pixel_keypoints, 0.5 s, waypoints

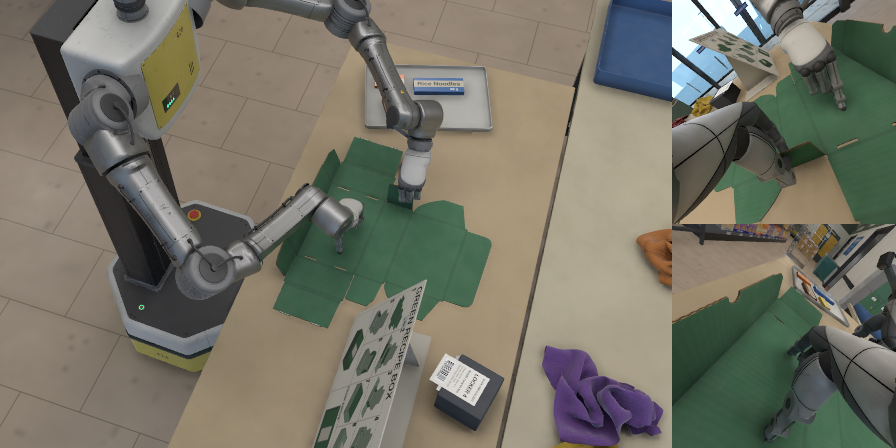R 25 16 2027, 4 57 82, 36 -77 52, 77, tips 9 -12 132, 16 115 133, 6 47 80, -10 44 71. L 184 -73 2039, 0 55 83, 20 -81 54, 0, tips 18 -37 121, 21 -51 121, 7 -47 73, -11 -44 64. Base. Camera 1713, 1 -55 -83

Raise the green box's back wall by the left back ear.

R506473508502532509513496506t501506501i503498500m500500500r500500500 L566412499564450499563459499t502477489i505521484m500499496r500499497 B500500500
